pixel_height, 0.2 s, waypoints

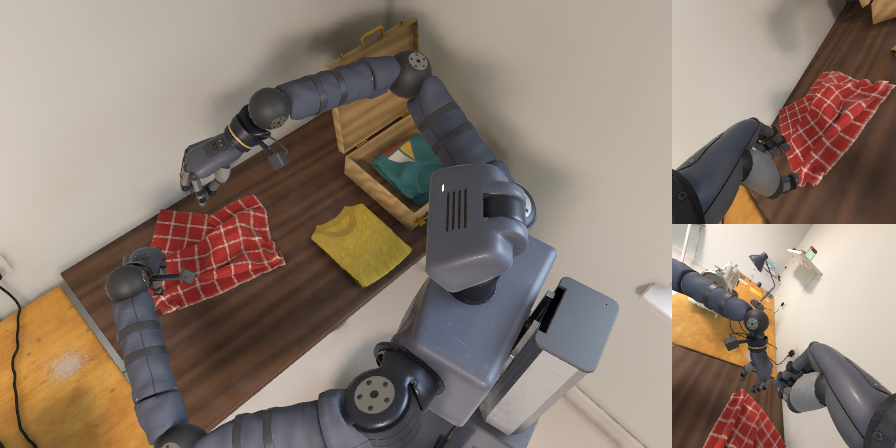R -222 894 672, -24 96 -11, -87 -26 -42, 0, tips 13 44 121, 23 50 126, 3 51 126, -13 51 122, -27 53 109. L -342 1123 619, 0 100 5, 15 5 -99, 34, tips 15 -22 125, 21 -71 126, 4 -71 126, -13 -72 122, -27 -74 109. Base. Camera 1266, 3 82 57, 100 -4 0

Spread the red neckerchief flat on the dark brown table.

R207199359500502498501t500495502i501505502m500503499r500504500l500504500 L159279139500502500501t500500500m500500500r500500500l500500500 B500500500
